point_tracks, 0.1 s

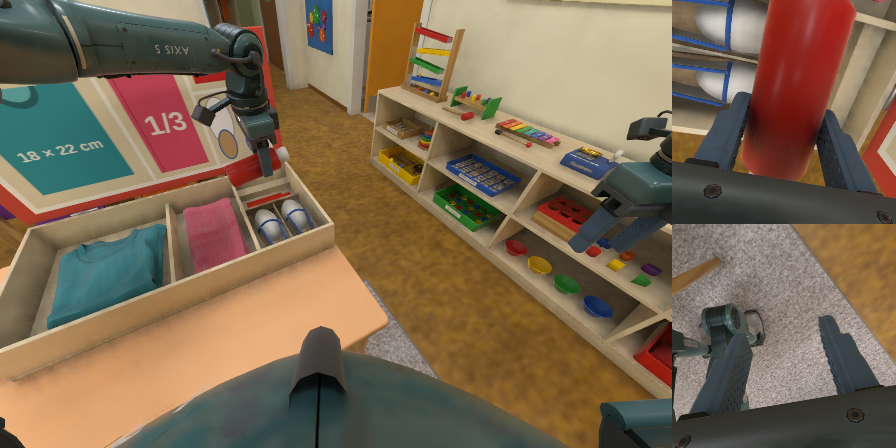R 385 27 353, -1 70 71, 100 -1 2, 51. L -161 -134 535, -5 64 77, -49 -69 54, 49. Base. Head -3 45. Camera 449, 0 -71 -71
0: (685.5, 171.0, 0.267)
1: (575.9, 241.7, 0.352)
2: (624.1, 241.2, 0.354)
10: (249.6, 107.7, 0.443)
11: (256.8, 153.9, 0.554)
12: (267.1, 171.2, 0.517)
base: (0.000, 0.000, 0.000)
head: (-0.051, 0.787)

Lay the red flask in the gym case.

10: (249.8, 107.2, 0.455)
11: (257.3, 153.1, 0.565)
12: (266.4, 168.4, 0.531)
head: (-0.049, 0.787)
